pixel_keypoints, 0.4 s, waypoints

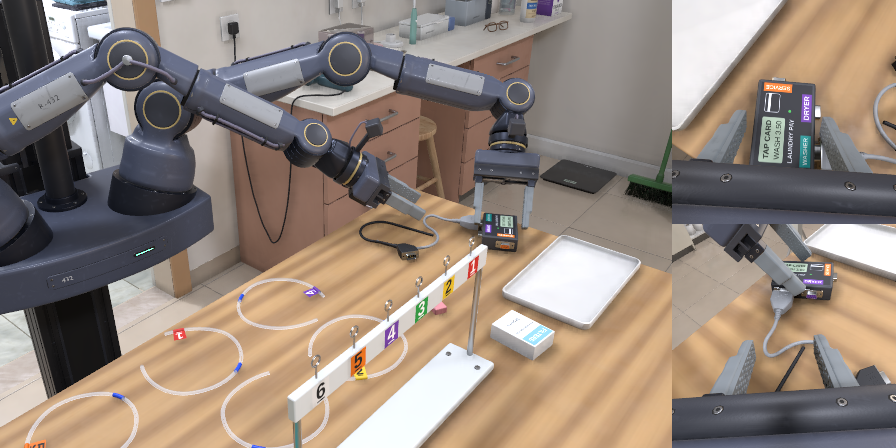R 141 -36 1209, 85 45 27, 2 48 -88, 56. L 292 -7 1196, -13 98 -18, -98 -9 19, 71. Camera 605, 0 -88 -48

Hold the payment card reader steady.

R521421500 L669396500648491497677495503
